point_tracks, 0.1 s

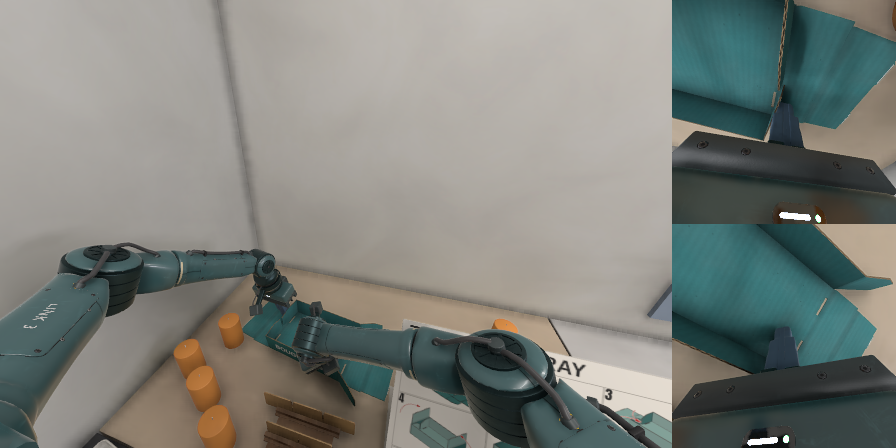R -7 338 617, 18 61 77, 90 -42 12, 0. L -152 261 736, 19 79 59, -89 -12 44, 0. Base. Head 16 27. Camera 1447, 0 -89 -45
0: (321.4, 346.8, 0.525)
1: (328.6, 359.4, 0.616)
2: (335.8, 355.5, 0.618)
10: (270.5, 284.6, 0.665)
11: (281.6, 309.3, 0.740)
12: (287.0, 311.1, 0.731)
base: (0.000, 0.000, 0.000)
head: (0.284, 0.472)

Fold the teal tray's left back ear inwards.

0: (322.7, 350.9, 0.528)
1: (329.8, 364.2, 0.617)
2: (337.0, 360.3, 0.620)
10: (283.4, 285.0, 0.663)
11: (292.3, 311.7, 0.733)
12: (297.8, 313.6, 0.724)
